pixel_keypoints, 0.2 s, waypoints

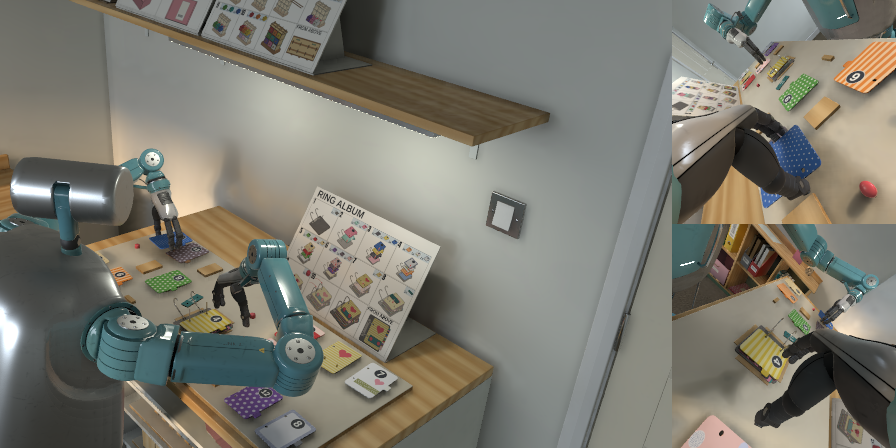R -244 206 1624, -6 89 45, -70 -36 61, 87, tips 15 -4 124, 21 98 125, 5 98 125. L -483 43 1968, -8 89 44, -65 -38 66, 73, tips 15 -3 124, 21 -91 126, 4 -91 126. Base. Camera 1005, 8 -89 -44

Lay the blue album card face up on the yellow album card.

R434587479449671477417637481t500500500i500501500m500500500 L337479454332530454346547457t500494500i500505500m500503500 B500500500
